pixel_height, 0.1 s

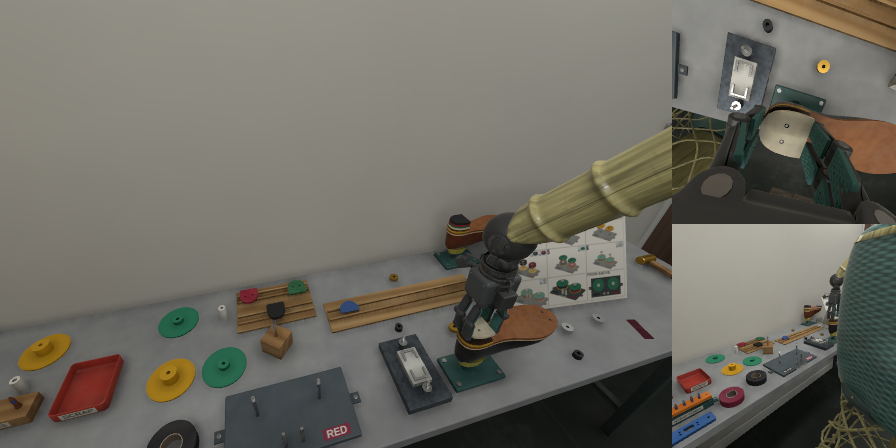R 307 547 446, 0 100 0, 96 0 27, 58. Base. Camera 737, 0 54 84, 100 0 0

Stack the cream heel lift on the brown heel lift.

R475324182500500500492 B500500500
